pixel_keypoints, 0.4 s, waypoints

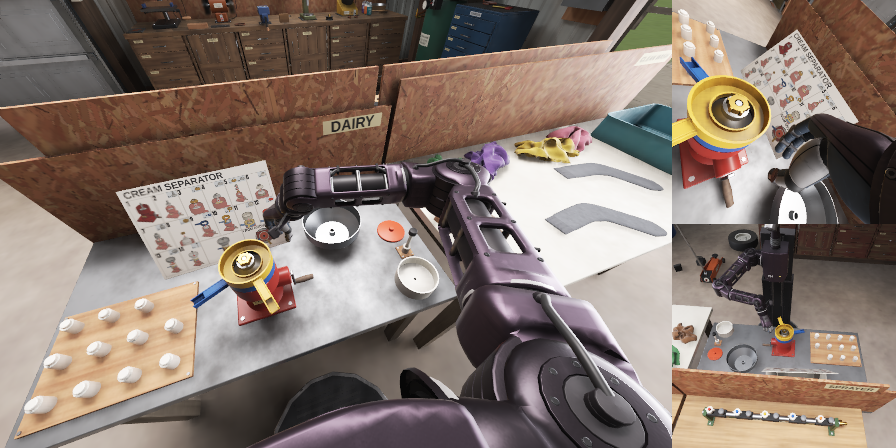R -132 28 556, 7 68 73, -80 -40 45, 20, tips 12 23 104, 20 56 105, 5 56 105, -8 34 56, -18 33 50. Base. Head -18 50. Camera 682, 0 -64 -77

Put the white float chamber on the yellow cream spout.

R502469560510524552498513551t500500500i500500500m500500500l500500500 B500500500
